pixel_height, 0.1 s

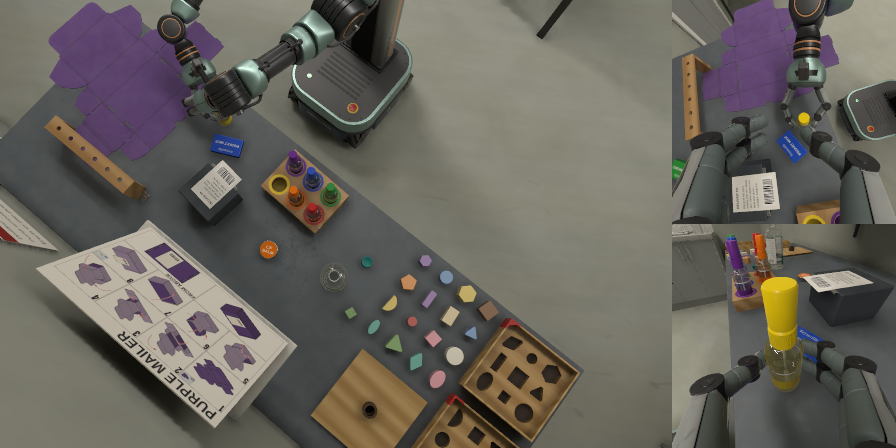R -311 1238 524, 46 46 -76, -85 -1 -52, 30, tips 0 -24 145, 12 23 146, -12 24 146. L -306 1062 481, -43 84 33, 82 21 53, 34, tips 0 26 145, 12 -25 146, -12 -26 147. Base. Camera 1303, 0 99 17, 100 0 0

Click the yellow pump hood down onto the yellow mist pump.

R220110065500500500485t500530486i500478492m500475491 L208099223524458484499t500500500i500499500m500500500 B500500500
